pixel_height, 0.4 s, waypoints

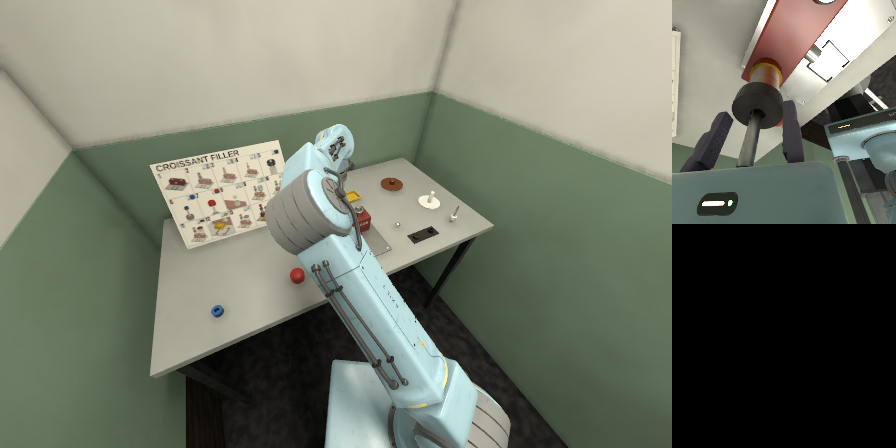R -3 462 556, 0 100 0, 96 0 -30, 62. Base. Head 5 45. Camera 646, 0 71 70, 100 0 0

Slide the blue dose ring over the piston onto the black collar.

R333199193500499500500 B500500500 E500500
